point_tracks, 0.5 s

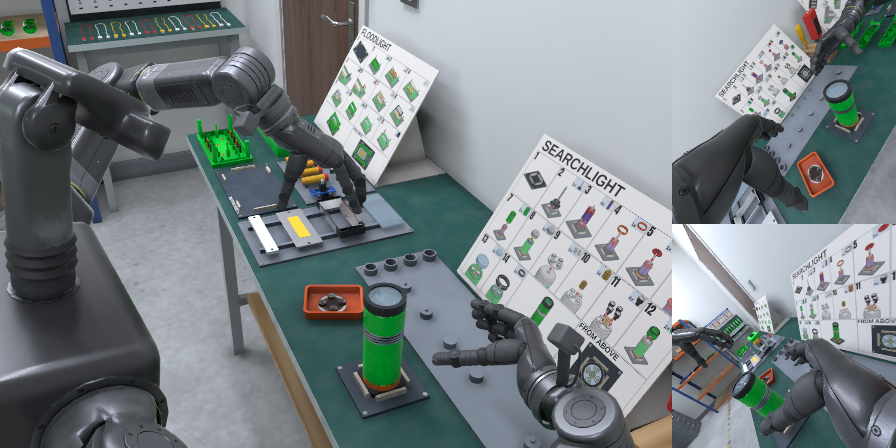R 166 143 849, -80 -7 60, 56 -45 70, 96, tips 15 -12 123, 21 106 124, 4 107 125, -13 107 122, -27 102 104. L -25 -31 1001, 1 85 52, -100 -2 6, 96, tips 15 12 123, 21 -106 124, 4 -106 126, -13 -106 121, -28 -104 102. Base. Camera 1533, 0 -85 -53
0: (551.8, 348.0, 0.778)
1: (441.2, 357.4, 0.809)
2: (478.4, 307.6, 0.890)
3: (0.015, -0.012, 0.123)
4: (0.021, 0.106, 0.124)
5: (0.004, 0.107, 0.125)
6: (-0.013, 0.107, 0.122)
7: (-0.027, 0.102, 0.104)
10: (316.7, 131.8, 0.938)
11: (281.7, 202.6, 1.004)
12: (356.2, 204.0, 0.997)
13: (0.015, 0.012, 0.123)
14: (0.021, -0.106, 0.124)
15: (0.004, -0.106, 0.126)
16: (-0.013, -0.106, 0.121)
17: (-0.028, -0.104, 0.102)
base: (0.000, 0.000, 0.000)

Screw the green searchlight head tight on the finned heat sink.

0: (584.4, 343.3, 0.748)
1: (468.4, 353.3, 0.779)
2: (504.2, 302.1, 0.860)
3: (0.015, -0.013, 0.123)
4: (0.021, 0.106, 0.125)
6: (-0.012, 0.107, 0.122)
7: (-0.028, 0.104, 0.102)
10: (310.3, 126.5, 0.952)
11: (275.4, 197.7, 1.015)
12: (349.0, 196.9, 1.016)
13: (0.015, 0.013, 0.124)
14: (0.021, -0.105, 0.125)
16: (-0.013, -0.107, 0.121)
